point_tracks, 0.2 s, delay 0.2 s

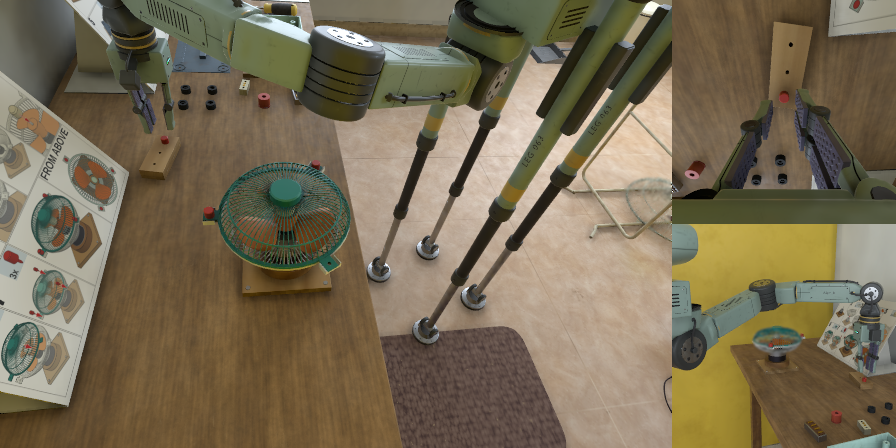R -335 -198 766, -10 63 77, -99 -1 -11, 25. Base. Camera 575, 10 -63 -77
0: (140.7, 58.5, 0.673)
1: (170.5, 118.8, 0.769)
2: (145.4, 117.7, 0.763)
base: (0.000, 0.000, 0.000)

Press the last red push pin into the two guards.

0: (146.1, 77.0, 0.699)
1: (174.2, 133.1, 0.794)
2: (150.0, 132.1, 0.789)
